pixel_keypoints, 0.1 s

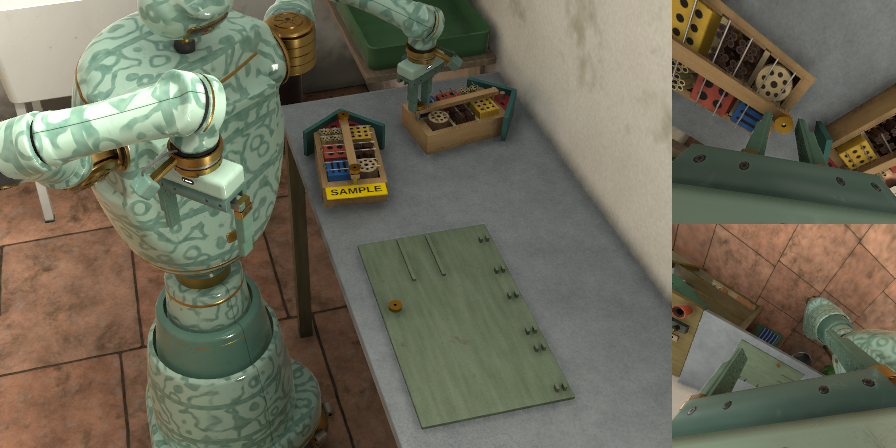R -174 10 1200, 2 74 67, -87 -32 37, 110. L 193 -282 2042, 2 74 67, -71 48 -51, 33. Base. Camera 1262, -2 -74 -67

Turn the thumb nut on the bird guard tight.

R362406500 L584251500573326499590310501 B500500500
